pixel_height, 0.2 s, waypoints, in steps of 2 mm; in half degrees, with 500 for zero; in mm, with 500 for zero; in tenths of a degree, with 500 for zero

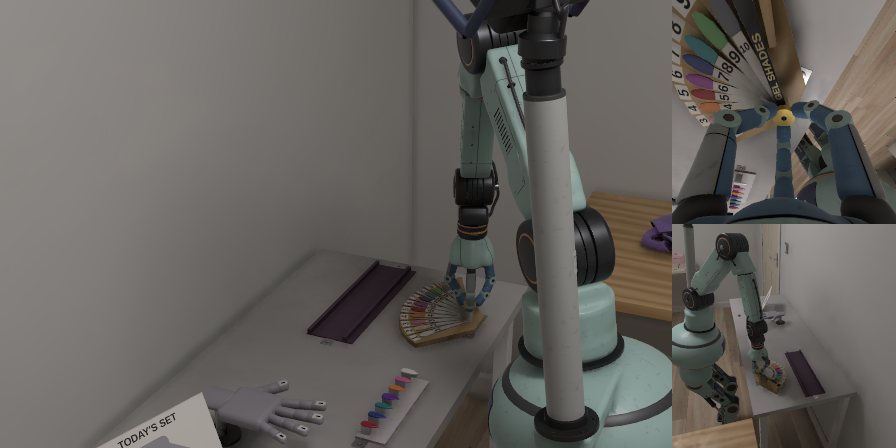R 249 916 1687, 0 100 -1, 79 0 -61, 19, tips 0 -17 147, 15 9 147, -16 9 146. Base. Camera 1753, -1 40 92, 100 3 0

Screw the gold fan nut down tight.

R469300419500555500485t500513494i484490491m515491492 B500500500
